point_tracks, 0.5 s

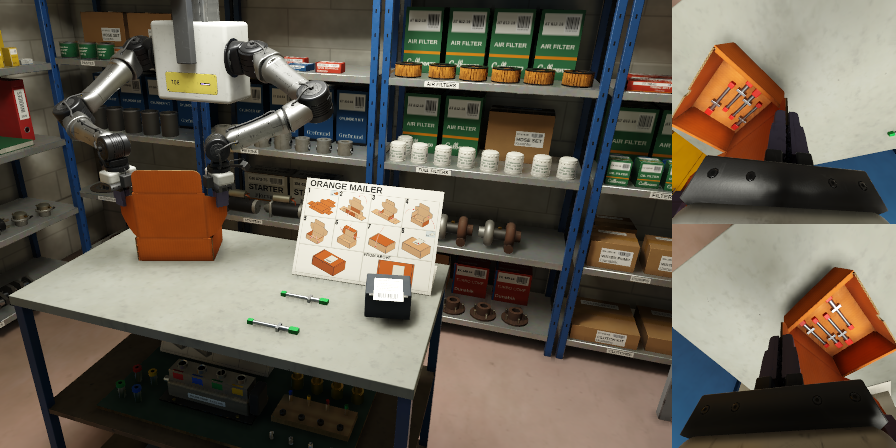R -657 -71 1594, -2 91 42, 56 -33 76, 2. L -355 -68 1603, -2 91 42, 61 34 -71, 2. Base. Camera 759, 2 -92 -39
0: (115.7, 162.6, 1.544)
1: (118.6, 201.0, 1.585)
2: (125.0, 198.8, 1.602)
10: (217.5, 163.9, 1.553)
11: (222.0, 202.0, 1.595)
12: (218.7, 199.8, 1.611)
base: (0.000, 0.000, 0.000)

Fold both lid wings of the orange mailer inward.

0: (126.9, 160.8, 1.562)
1: (128.9, 198.1, 1.609)
2: (136.8, 197.3, 1.616)
10: (209.4, 161.9, 1.570)
11: (215.8, 199.0, 1.617)
12: (209.1, 198.1, 1.623)
